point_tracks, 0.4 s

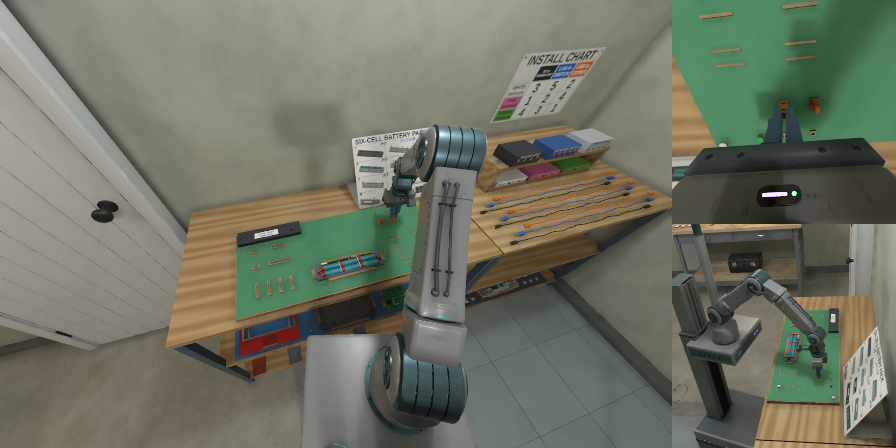R 235 -38 910, 0 66 75, -96 21 -18, 5. Base. Camera 720, 0 -66 -75
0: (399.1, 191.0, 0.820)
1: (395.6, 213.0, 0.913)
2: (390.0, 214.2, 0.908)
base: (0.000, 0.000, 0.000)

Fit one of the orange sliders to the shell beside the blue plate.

0: (397.6, 194.3, 0.766)
1: (393.5, 217.6, 0.858)
2: (388.6, 218.6, 0.854)
